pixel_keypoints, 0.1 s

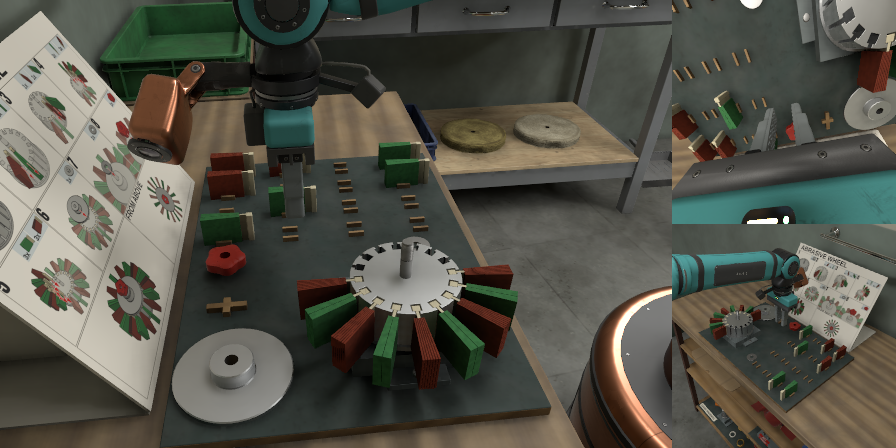R -48 -28 640, 2 82 57, 10 56 -82, 22. Camera 441, -1 -82 -57

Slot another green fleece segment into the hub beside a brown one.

R442298610448422597448447603
